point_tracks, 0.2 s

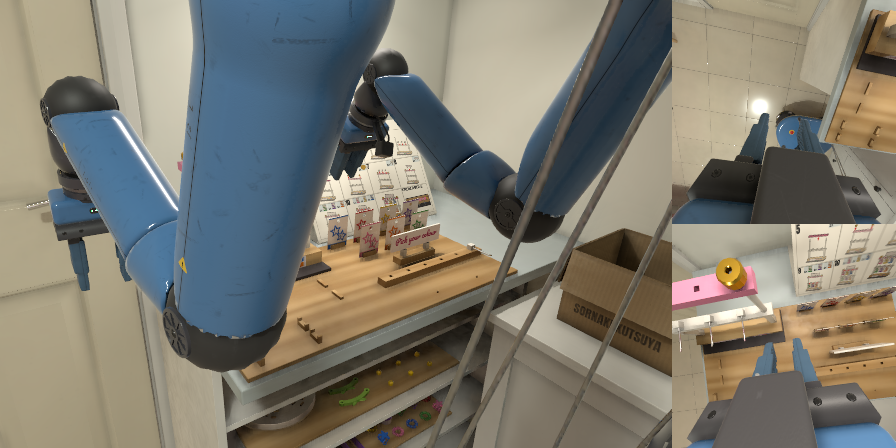R 14 -107 921, -30 65 70, 82 -20 54, 26. L -315 68 628, -10 89 45, 82 -18 54, 42. Base. Camera 483, 2 -93 -37
0: (362.9, 121.1, 0.837)
1: (332.7, 170.8, 0.908)
2: (351.4, 167.7, 0.933)
10: (92.2, 191.7, 0.574)
11: (128.1, 267.4, 0.645)
12: (78.3, 278.0, 0.611)
base: (0.000, 0.000, 0.000)

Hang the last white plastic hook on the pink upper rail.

0: (386.2, 134.2, 0.858)
1: (355.1, 181.7, 0.930)
2: (372.8, 178.4, 0.955)
10: (92.5, 191.7, 0.574)
11: (128.3, 267.4, 0.645)
12: (78.6, 277.9, 0.612)
